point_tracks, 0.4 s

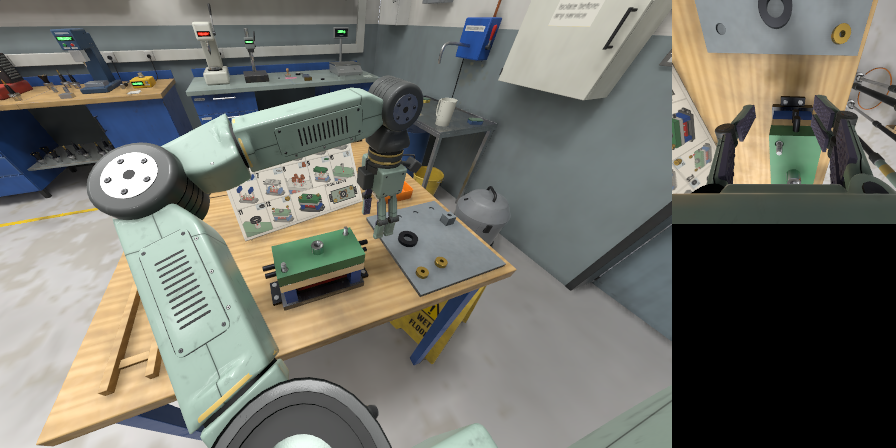R 90 -11 524, -1 74 68, 35 63 -69, 72. Base. Camera 496, 0 -74 -68
0: (380.9, 172.5, 0.442)
1: (364.8, 206.6, 0.555)
2: (383.5, 231.2, 0.492)
base: (0.000, 0.000, 0.000)

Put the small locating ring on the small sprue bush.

0: (410.6, 180.6, 0.502)
1: (390.8, 209.6, 0.616)
2: (410.4, 232.0, 0.553)
